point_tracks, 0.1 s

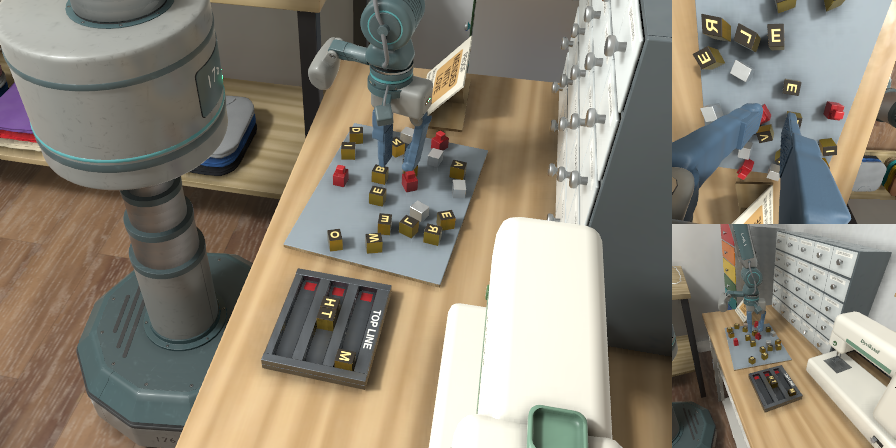R 85 -109 1180, 3 72 69, -88 -31 35, 28. Camera 1581, -2 -71 -70
0: (389.7, 92.5, 1.097)
1: (401.5, 159.7, 1.171)
2: (374.3, 151.5, 1.188)

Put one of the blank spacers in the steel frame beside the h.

0: (398.4, 69.8, 1.143)
1: (409.0, 135.6, 1.218)
2: (383.2, 127.4, 1.236)
